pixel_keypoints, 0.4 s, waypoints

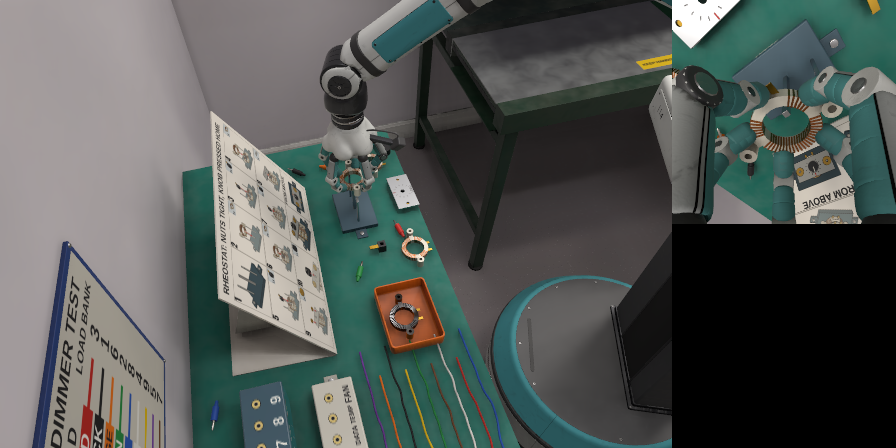R 35 -99 1057, 9 62 78, -97 22 -6, 48, tips 0 -31 145, 31 -11 145, 20 26 146, -19 26 145, -28 -10 146. Camera 884, -7 -62 -78

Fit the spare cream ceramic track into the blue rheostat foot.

R509368510528427507504437510t500507497i488505495m487487493r509491495l515507493
